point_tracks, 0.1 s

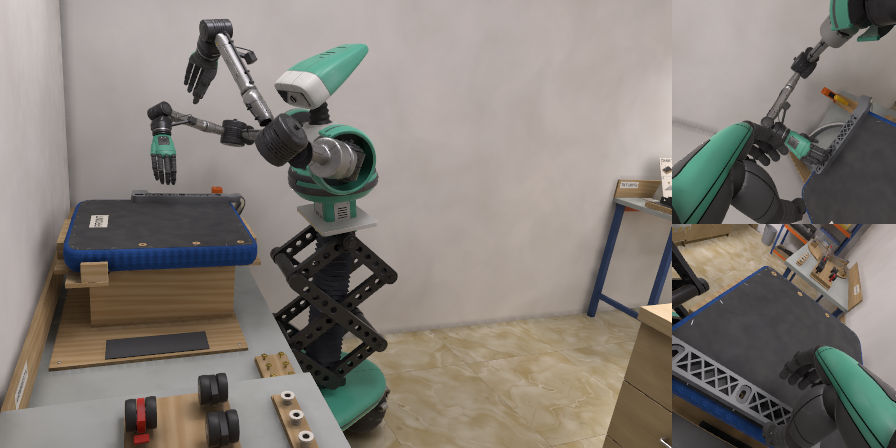R -542 -152 1683, -6 93 37, 36 37 -86, 57, tips 15 11 124, 21 82 125, 4 82 125, -13 83 121, -28 85 109. L -379 -351 1411, -45 82 34, 12 44 -89, 57, tips 15 -11 124, 21 -83 125, 4 -82 125, -12 -83 122, -28 -85 109. Base. Camera 739, 10 -95 -30
0: (167.3, 140.3, 1.639)
1: (168.5, 173.1, 1.716)
2: (170.5, 179.9, 1.650)
3: (0.015, 0.011, 0.124)
4: (0.021, 0.082, 0.125)
5: (0.004, 0.082, 0.125)
6: (-0.013, 0.083, 0.121)
7: (-0.028, 0.085, 0.109)
10: (213.3, 54.4, 1.370)
11: (195.4, 98.3, 1.377)
12: (198.6, 92.3, 1.445)
13: (0.015, -0.011, 0.124)
14: (0.021, -0.083, 0.125)
15: (0.004, -0.082, 0.125)
16: (-0.012, -0.083, 0.122)
17: (-0.028, -0.085, 0.109)
base: (0.000, 0.000, 0.000)

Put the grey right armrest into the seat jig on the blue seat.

0: (166.3, 141.0, 1.647)
1: (167.2, 173.3, 1.726)
2: (169.2, 180.6, 1.659)
3: (0.015, 0.010, 0.124)
4: (0.021, 0.084, 0.125)
5: (0.004, 0.084, 0.125)
6: (-0.013, 0.085, 0.121)
7: (-0.028, 0.087, 0.109)
17: (-0.028, -0.085, 0.110)
